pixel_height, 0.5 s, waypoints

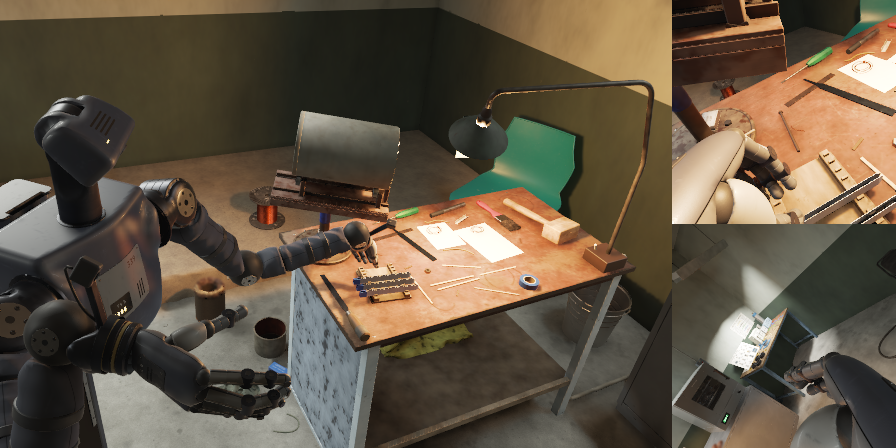R -54 492 498, 86 10 51, 50 10 -86, 96, tips 15 -12 123, 21 106 124, 4 106 125, -13 107 122, -28 104 102. L 196 1039 1442, 41 91 7, 17 0 -99, 17, tips 15 -31 124, 21 -63 126, 4 -63 125, -13 -63 122, -28 -65 110. Base. Camera 1135, 4 54 84, 100 -7 0

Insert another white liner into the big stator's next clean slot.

R257346644 L384267067501496499501t500499500m500500500l500500500 B500500500
